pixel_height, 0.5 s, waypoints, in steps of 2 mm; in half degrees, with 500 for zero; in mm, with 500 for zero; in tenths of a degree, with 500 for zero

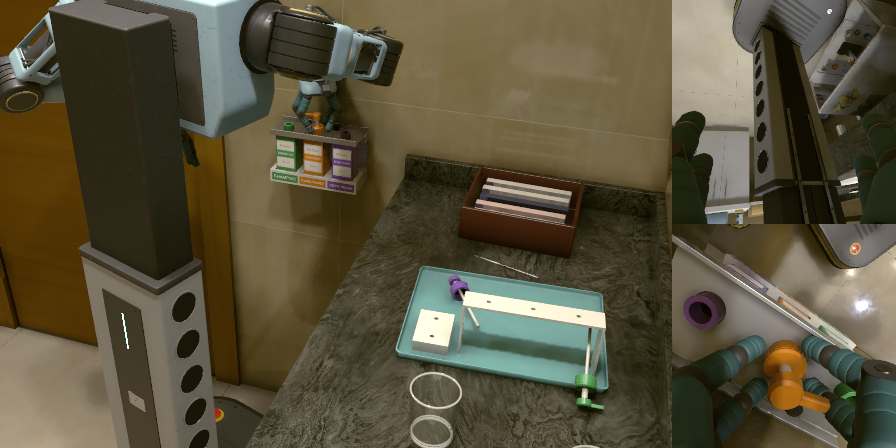R -36 697 1655, 0 100 0, -96 0 -28, 26, tips 19 -21 131, 19 21 131, -19 22 131, -19 -21 131. L -369 720 1490, 7 82 -56, 99 -13 -7, 112, tips 19 66 131, 19 -66 131, -19 -66 131, -19 66 131. Base. Camera 1644, 1 51 86, 100 -1 0

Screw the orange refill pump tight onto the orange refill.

R317124473500355500501t500501499i500501501m500500500r500500500 L163161462500500500500 B500500500
